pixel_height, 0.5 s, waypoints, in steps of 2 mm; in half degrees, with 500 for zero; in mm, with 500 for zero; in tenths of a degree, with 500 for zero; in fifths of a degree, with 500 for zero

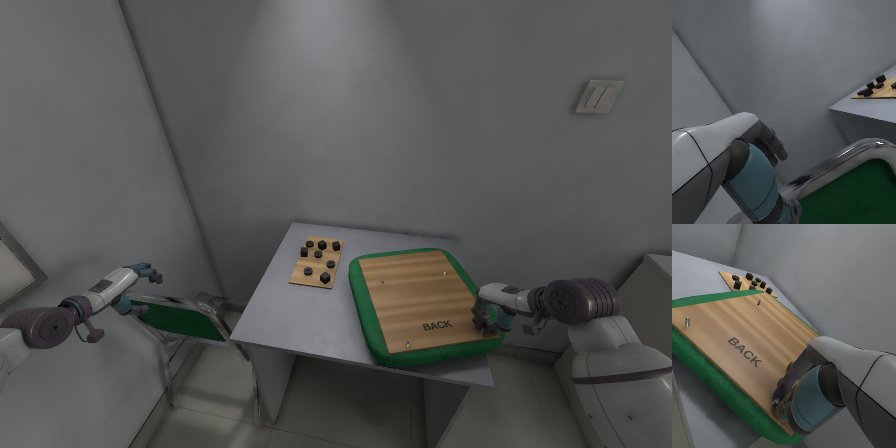R 383 632 436, 0 100 0, -35 0 94, 0, tips 20 48 151, 32 65 155, 5 64 154. L -540 633 544, 10 87 49, -16 50 -85, 63, tips 21 -16 153, 29 -99 154, 6 -100 155. Base. Head 0 35. Camera 1462, 0 58 81, 100 0 0

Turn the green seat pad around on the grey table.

R471339415500500500500t506536484i497474487m502486493 L148292415500501501500t499501500 B500500500
